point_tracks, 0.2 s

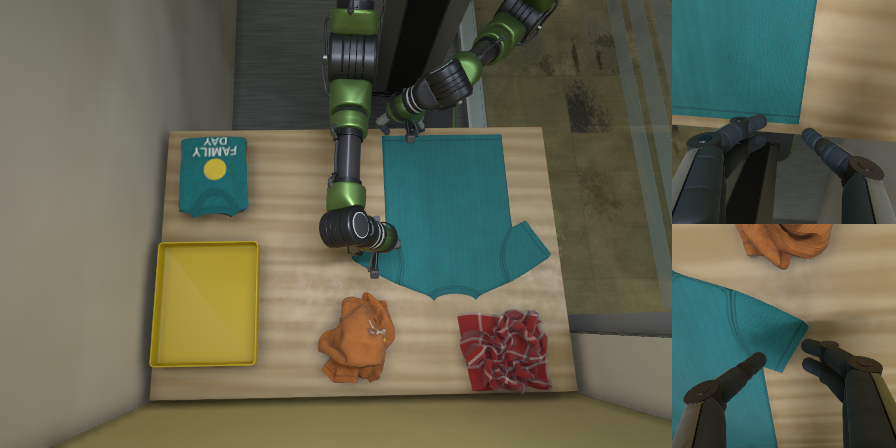R 85 57 1015, -1 22 97, -100 1 -2, 38, tips 0 -28 145, 12 27 147, -12 27 147. L 158 -238 1084, -1 22 98, -100 1 -1, 38, tips 0 28 146, 12 -27 147, -12 -27 147. Base. Camera 1093, 1 -22 -97
0: (375.8, 237.1, 0.899)
1: (382.6, 246.6, 1.016)
2: (358.3, 246.9, 1.015)
3: (0.000, -0.028, 0.145)
4: (0.012, 0.027, 0.147)
5: (-0.012, 0.027, 0.147)
10: (405.1, 106.8, 0.967)
11: (385.7, 129.7, 1.083)
12: (408.4, 129.5, 1.084)
13: (0.000, 0.028, 0.146)
14: (0.012, -0.027, 0.147)
15: (-0.012, -0.027, 0.147)
base: (0.000, 0.000, 0.000)

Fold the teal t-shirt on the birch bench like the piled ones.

0: (375.5, 237.3, 0.901)
1: (382.3, 246.8, 1.019)
2: (358.1, 247.0, 1.018)
4: (0.012, 0.028, 0.147)
5: (-0.012, 0.028, 0.147)
10: (404.8, 107.3, 0.969)
11: (385.5, 130.0, 1.086)
12: (408.0, 129.9, 1.087)
